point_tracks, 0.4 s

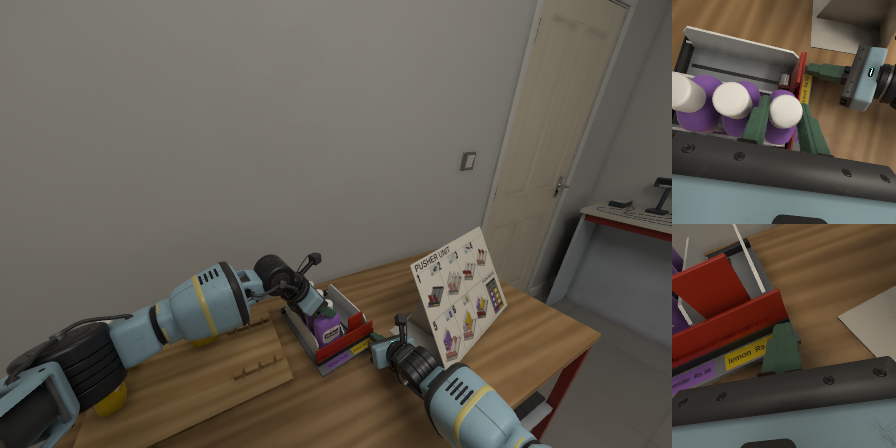R 115 335 719, -31 11 95, 94 -11 32, 0. L -23 226 653, 53 57 63, 56 33 -76, 31. Base. Head 15 22. Camera 1411, 0 -92 -38
0: (396.0, 352.6, 0.605)
1: (370.9, 337.5, 0.715)
2: (376.9, 335.8, 0.722)
10: (298.5, 289.8, 0.577)
11: (331.5, 313.4, 0.633)
12: (321.3, 301.9, 0.672)
base: (0.000, 0.000, 0.000)
head: (0.260, 0.393)

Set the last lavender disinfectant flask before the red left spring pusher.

0: (396.1, 354.6, 0.607)
1: (371.4, 340.2, 0.717)
2: (377.4, 338.4, 0.724)
10: (298.4, 289.9, 0.578)
11: (333.1, 315.2, 0.628)
12: (319.9, 300.3, 0.679)
